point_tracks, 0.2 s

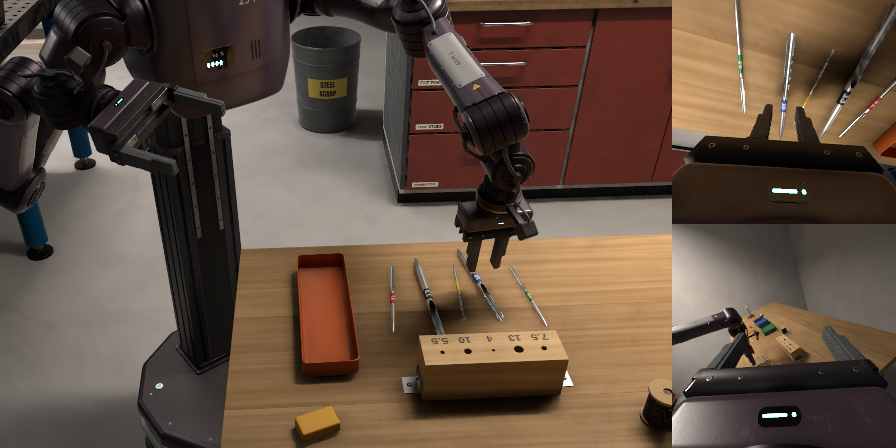R -185 -114 905, 92 28 -29, -40 70 -59, 110. L 249 63 1183, -3 75 66, -98 12 -18, 32. Camera 761, 0 -83 -55
0: (114.9, 113.1, 0.940)
1: (216.6, 104.2, 0.943)
2: (164.1, 167.3, 0.866)
10: (495.3, 205.9, 1.104)
11: (468.2, 262.6, 1.178)
12: (497.1, 258.5, 1.188)

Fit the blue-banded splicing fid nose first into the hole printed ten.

0: (114.2, 113.4, 0.939)
1: (215.9, 104.5, 0.943)
2: (163.4, 167.5, 0.866)
10: (493.6, 210.6, 1.109)
11: (466.8, 266.8, 1.183)
12: (495.6, 262.6, 1.193)
